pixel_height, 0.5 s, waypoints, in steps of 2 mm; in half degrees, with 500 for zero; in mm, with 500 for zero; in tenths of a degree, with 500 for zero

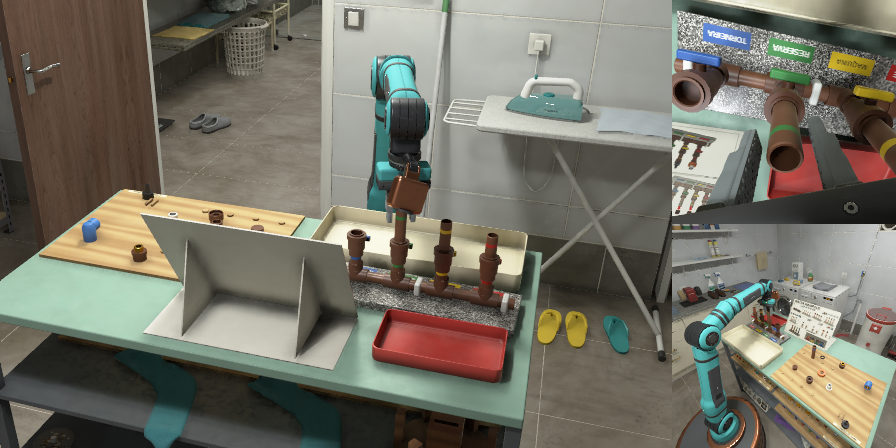R 154 743 1492, 0 100 0, 99 0 10, 40. Base. Camera 1811, 1 46 89, 100 -2 0

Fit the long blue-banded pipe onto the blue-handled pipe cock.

R397190563 B500500500
